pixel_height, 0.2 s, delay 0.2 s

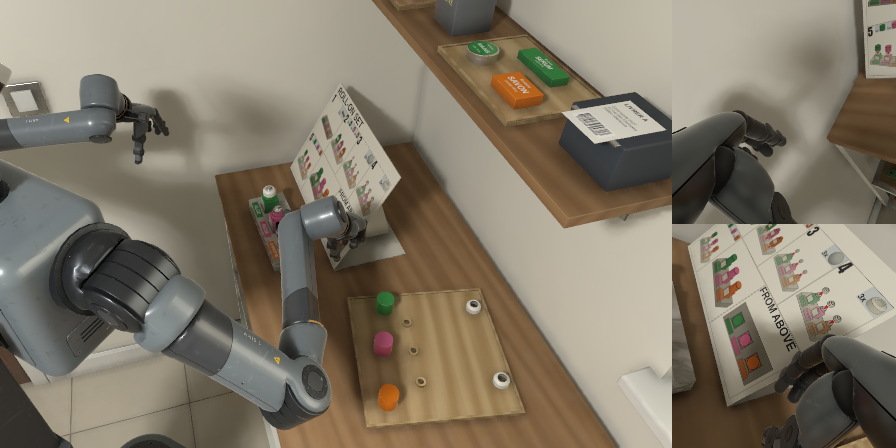R 35 937 883, 0 100 1, 51 -1 86, 35, tips 16 21 123, 26 73 125, 6 73 124, -13 40 67. L -430 822 1111, 0 100 0, -24 0 -97, 96, tips 17 13 122, 29 -106 123, 6 -107 125, -18 -107 121. Camera 1059, 1 70 72, 100 -2 0

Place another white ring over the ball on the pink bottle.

R384258116500507500499t500500500i500500500m500500500r500500500 L149143237
